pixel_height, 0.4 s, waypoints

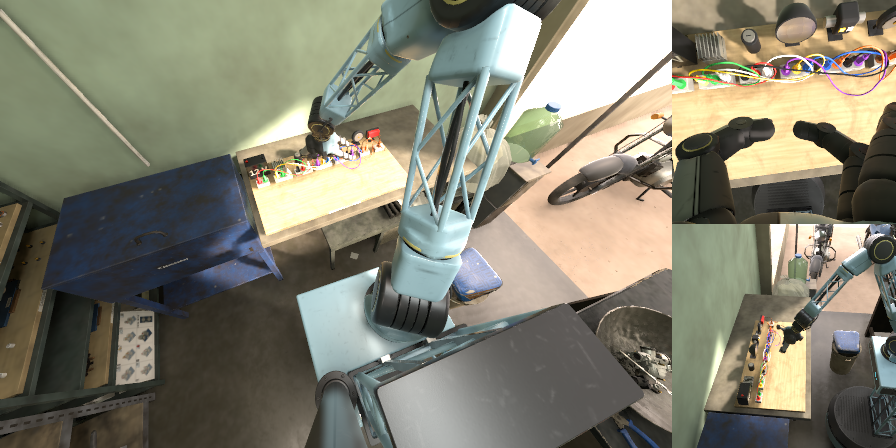R -66 653 720, -10 91 41, 97 1 23, 21, tips 0 -23 158, 30 121 160, 0 21 160, -30 122 159. Camera 853, 0 86 51, 100 0 0

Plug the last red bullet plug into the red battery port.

R321157211500500500506t500498500i500503497m500502499r500503497
